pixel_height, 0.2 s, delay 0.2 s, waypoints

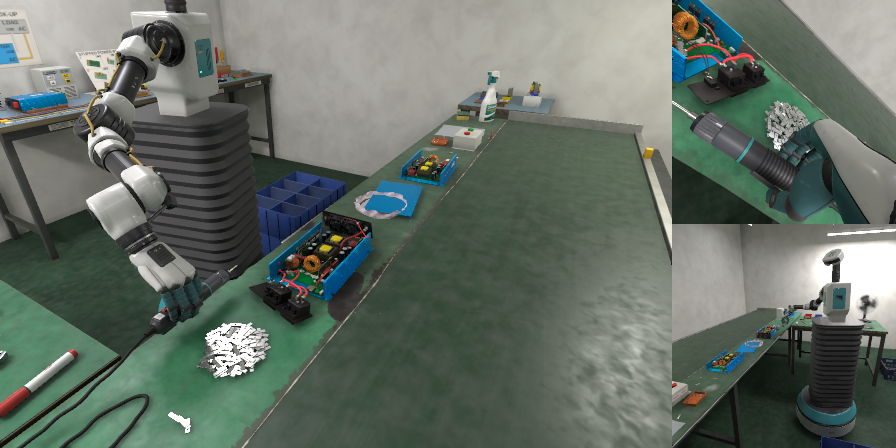R -296 506 592, 0 100 0, 89 0 -45, 33, tips 15 19 124, 21 66 126, 4 67 126, -13 67 122, -27 64 109. Base. Camera 556, 0 48 88, 100 0 0

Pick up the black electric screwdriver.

R184304052500500500486t499530491i499483495m500492498r500495498l500499500 B500500500
